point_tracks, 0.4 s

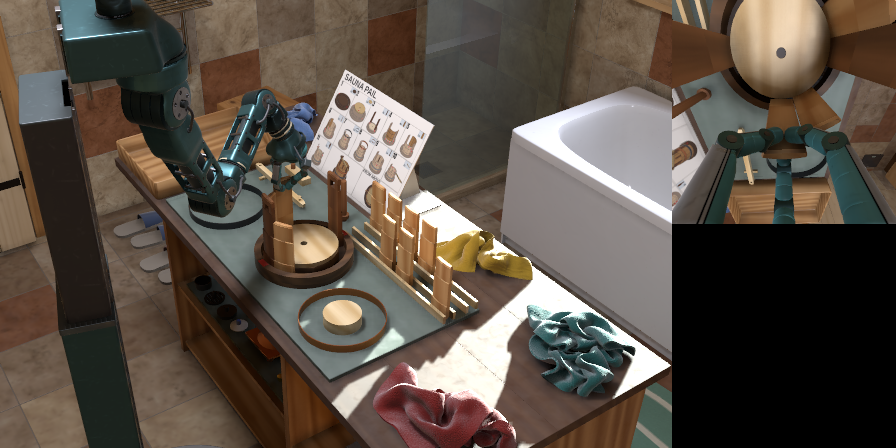R -130 -98 2199, -9 78 62, -99 -3 -10, 9, tips 0 -10 150, 9 5 150, -16 9 153. Base. Camera 2184, -1 -83 -56
0: (285.7, 144.0, 2.125)
1: (288.9, 184.2, 2.201)
2: (277.3, 183.7, 2.198)
3: (0.000, -0.010, 0.150)
4: (0.009, 0.005, 0.150)
5: (-0.016, 0.009, 0.153)
base: (0.000, 0.000, 0.000)

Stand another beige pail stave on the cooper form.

0: (286.2, 151.2, 2.134)
1: (287.7, 190.9, 2.209)
2: (279.7, 190.6, 2.207)
3: (0.000, -0.005, 0.147)
4: (0.001, 0.000, 0.145)
5: (0.000, 0.000, 0.144)
